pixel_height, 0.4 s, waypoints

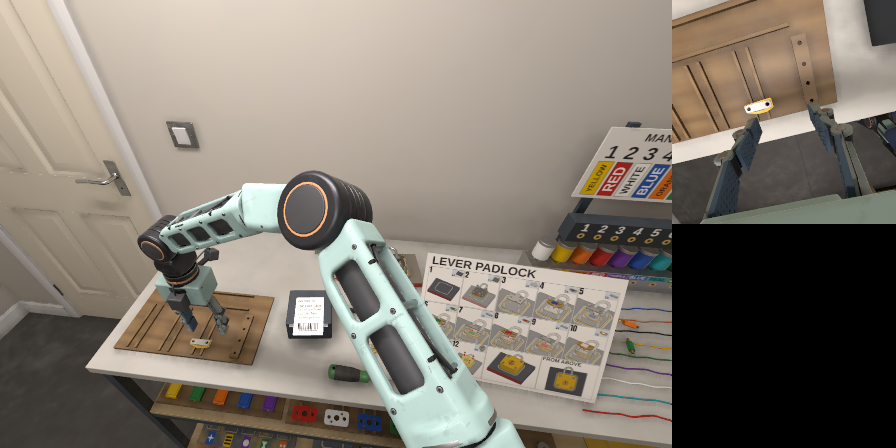R -310 654 413, 0 100 0, 99 0 -12, 68. Base. Camera 773, 0 63 77, 100 0 0

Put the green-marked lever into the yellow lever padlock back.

R206324119 B500537500
